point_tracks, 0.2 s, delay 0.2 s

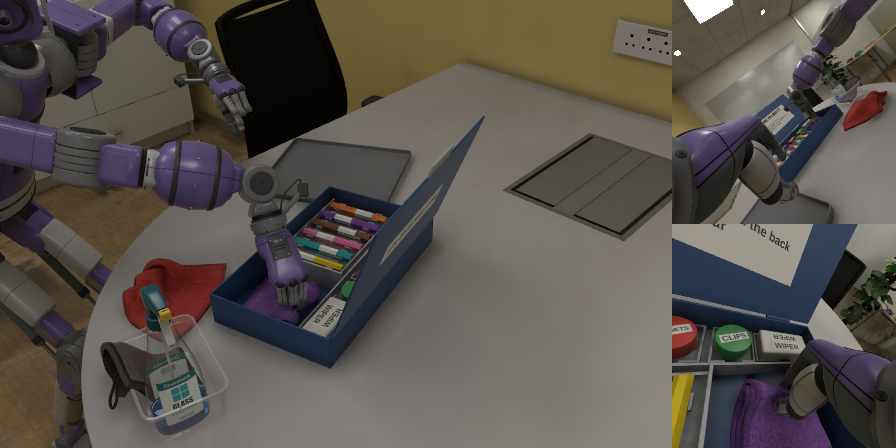R -74 138 1247, 4 77 63, 38 57 -72, 4, tips 14 33 125, 16 61 126, 7 43 70, -10 41 65. L -225 -220 1582, 35 93 10, -35 3 93, 22, tips 15 -21 124, 15 -72 125, 6 -44 75, -10 -40 66. Base. Camera 847, -4 -83 -56
0: (288.6, 249.3, 1.171)
1: (291.9, 294.4, 1.256)
2: (296.3, 303.1, 1.239)
3: (0.014, 0.033, 0.125)
4: (0.016, 0.061, 0.126)
5: (0.007, 0.043, 0.070)
6: (-0.010, 0.041, 0.065)
10: (218.0, 78.0, 1.570)
11: (235.3, 129.0, 1.602)
12: (239.3, 126.1, 1.563)
13: (0.015, -0.021, 0.124)
14: (0.015, -0.072, 0.125)
15: (0.006, -0.044, 0.075)
16: (-0.010, -0.040, 0.066)
base: (0.000, 0.000, 0.000)

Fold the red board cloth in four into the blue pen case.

0: (288.6, 242.5, 1.158)
1: (290.7, 286.6, 1.247)
2: (297.3, 299.2, 1.222)
3: (0.016, 0.024, 0.125)
4: (0.015, 0.070, 0.126)
5: (0.007, 0.044, 0.072)
6: (-0.010, 0.041, 0.066)
13: (0.015, -0.022, 0.124)
